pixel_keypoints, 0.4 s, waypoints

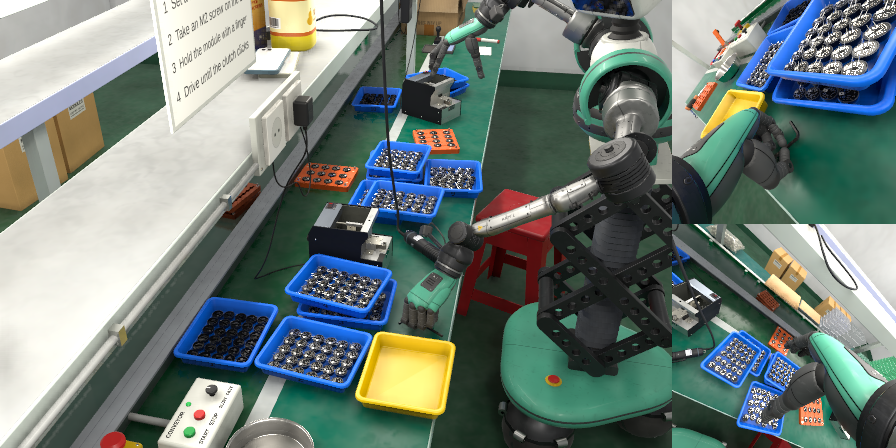R 301 -376 1712, 2 86 51, -97 -11 23, 96, tips 15 -12 123, 21 106 124, 4 106 125, -13 107 122, -28 104 102. L 183 222 1490, 3 87 50, 81 -31 50, 0, tips 18 -38 107, 19 -54 108, 6 -43 74, -10 -40 66, -22 -39 60. Camera 952, -2 -86 -51

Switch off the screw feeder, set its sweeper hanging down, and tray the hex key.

R622201500 L585578497586644497579650497t501496497i501505498m500500496r500500496l501500497
